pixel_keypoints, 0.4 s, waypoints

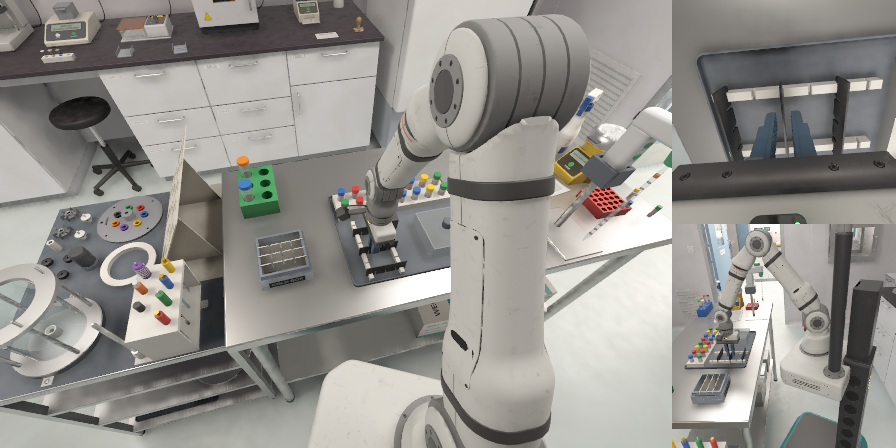R 100 57 801, 0 62 78, -23 -76 61, 16. Base. Head 13 51. Camera 700, 0 -63 -78

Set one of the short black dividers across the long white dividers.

R542488503538536508536527497 B500500500
